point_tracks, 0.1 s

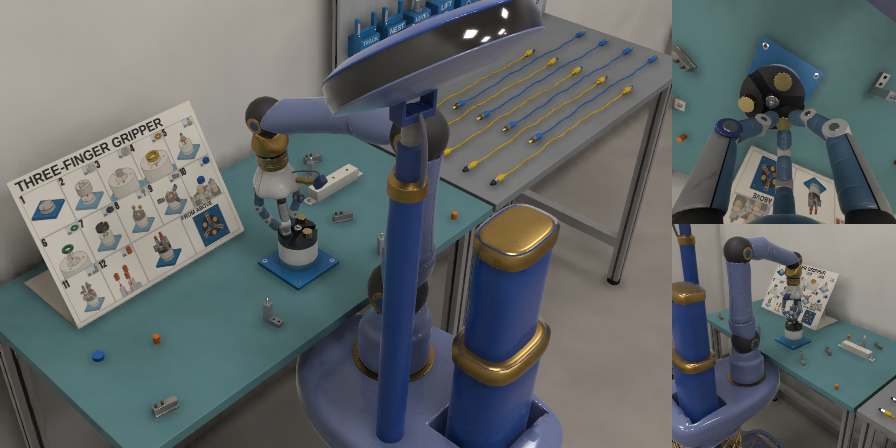R -105 1 1746, 9 77 63, -71 49 -50, 14, tips 0 -15 147, 14 7 147, -12 8 146. Base. Camera 1170, 1 -80 -61
0: (274.3, 174.6, 1.671)
1: (288.6, 219.3, 1.755)
2: (275.8, 227.7, 1.738)
3: (0.000, -0.015, 0.147)
4: (0.014, 0.007, 0.147)
5: (-0.012, 0.008, 0.146)
base: (0.000, 0.000, 0.000)

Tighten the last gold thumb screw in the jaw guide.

0: (274.2, 175.1, 1.671)
1: (287.2, 222.5, 1.748)
2: (277.3, 225.0, 1.745)
3: (0.000, -0.011, 0.145)
4: (0.006, 0.005, 0.144)
5: (-0.007, 0.004, 0.144)
